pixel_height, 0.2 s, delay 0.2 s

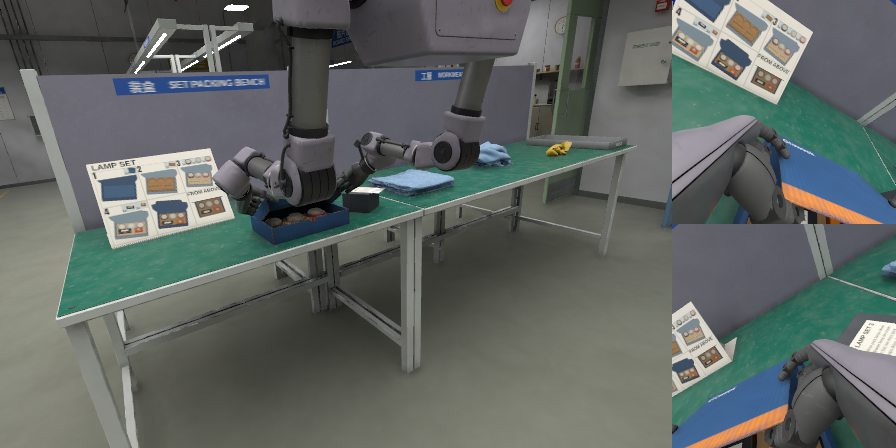R -38 288 1205, -81 49 -32, -19 30 93, 37, tips 12 9 124, 23 79 125, 5 43 68, -12 41 61, -27 39 55. L -239 287 1076, 63 49 60, 77 -30 -56, 38, tips 12 -7 124, 23 -76 125, 5 -44 67, -12 -41 59, -27 -39 54. Base. Camera 410, -2 33 94, 100 7 0

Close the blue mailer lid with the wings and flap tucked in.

R333197088528498493489t503501500i500501501m500500504r500500503l500499502 L269212089505502530501t503500500i500500500m500500504r500500504l500501503 B500500500
